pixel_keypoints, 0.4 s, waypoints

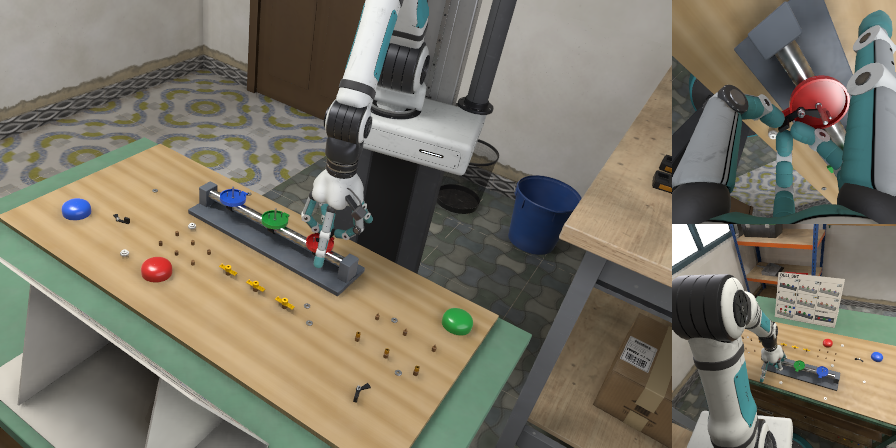R -8 19 1232, -12 80 58, -84 -39 37, 12, tips 0 -14 133, 97 -31 142, 9 11 133, -8 12 133, -96 -31 143. Base. Camera 812, 12 -80 -58

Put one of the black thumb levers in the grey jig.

R502435496503514495488503497t500499500i501499500m501501500r500500500l497500498 B500500500
